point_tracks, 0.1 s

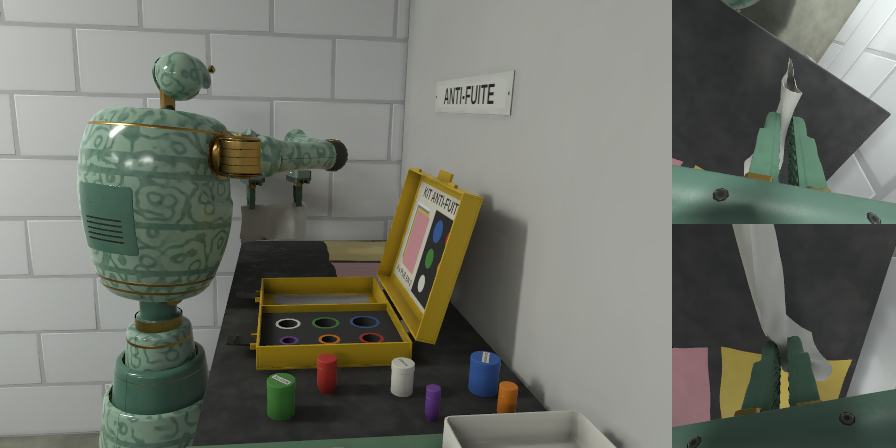R -134 -74 1792, -1 98 22, -43 -20 88, 8. L -286 -63 1723, -3 97 22, -43 -21 88, 8. Base. Camera 1328, 2 -97 -22
0: (296.6, 167.5, 1.766)
1: (298.2, 202.5, 1.780)
2: (295.3, 201.1, 1.805)
10: (249.7, 168.6, 1.696)
11: (248.9, 203.5, 1.736)
12: (251.2, 205.0, 1.711)
base: (0.000, 0.000, 0.000)

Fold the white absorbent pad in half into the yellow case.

0: (292.7, 165.7, 1.761)
1: (294.5, 200.7, 1.777)
2: (291.1, 199.6, 1.797)
10: (247.3, 167.7, 1.673)
11: (246.2, 203.2, 1.710)
12: (249.2, 204.5, 1.689)
